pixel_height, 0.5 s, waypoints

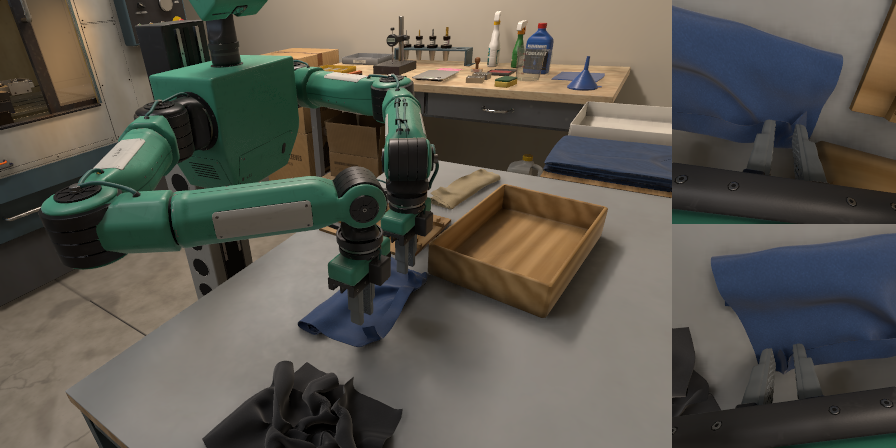R 14 471 561, -1 100 0, 57 0 82, 19. L 104 469 694, 0 100 0, 58 0 82, 19. Base. Camera 514, -3 48 88, 100 6 0

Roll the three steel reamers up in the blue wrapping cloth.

R350306045500500500500 L396259046500500500500 B500500500
